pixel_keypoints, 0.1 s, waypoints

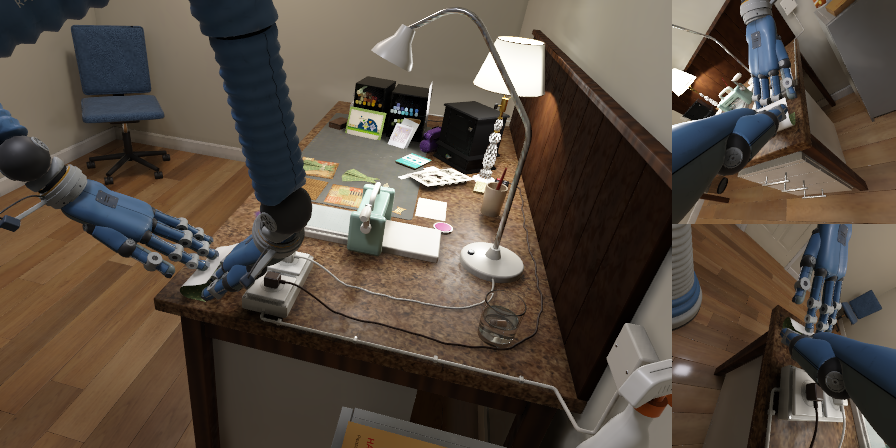R -135 176 970, 25 77 59, -77 -21 60, 45, tips 92 165 118, 47 228 156, 7 245 163, -31 231 155. L -446 104 1026, -10 74 66, -99 2 -17, 45, tips 92 -165 118, 47 -228 156, 8 -245 162, -30 -231 155. Camera 1428, 8 -86 -51

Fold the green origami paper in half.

R414563502448633497425618502t501500501i502501495m500500499r500500500 L285522515280581514313579514t500500501i500497496m500500501
